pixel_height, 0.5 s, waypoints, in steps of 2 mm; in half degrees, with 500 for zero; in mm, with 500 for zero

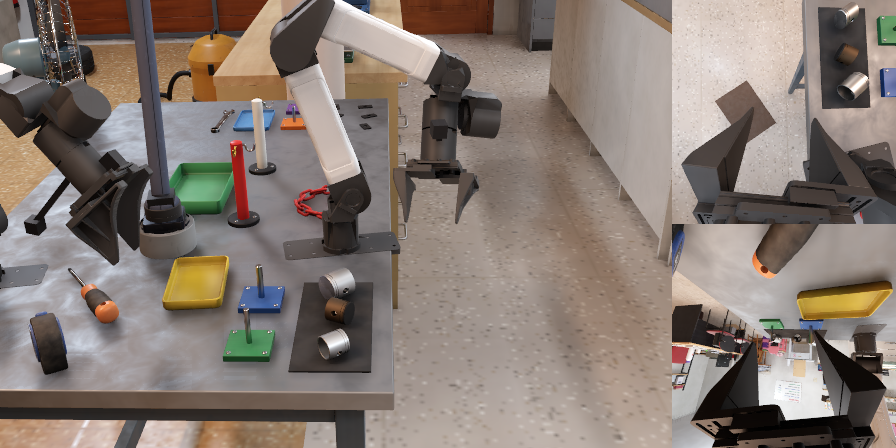R -330 515 982, 63 74 -24, 11 22 97, 75. L 128 516 1063, -9 83 -56, -97 6 25, 75. Camera 1475, -2 44 90, 100 4 0

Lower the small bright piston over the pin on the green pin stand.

L427215481502509491500
